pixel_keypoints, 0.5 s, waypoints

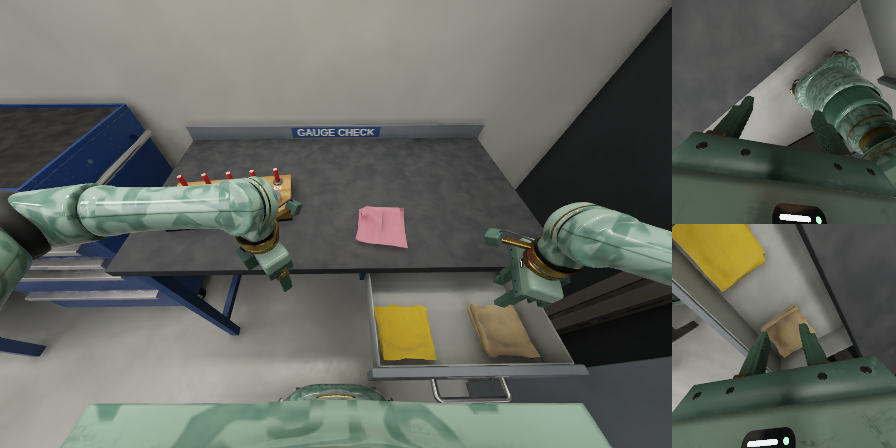R 353 142 477, 0 62 79, 36 -73 58, 41. L -132 101 489, 0 62 79, 64 61 -47, 80. Base. Head 0 52. Camera 1343, 0 -62 -79

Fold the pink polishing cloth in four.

R603470625576533617595511587 L425521501451593501428544501 B500500500
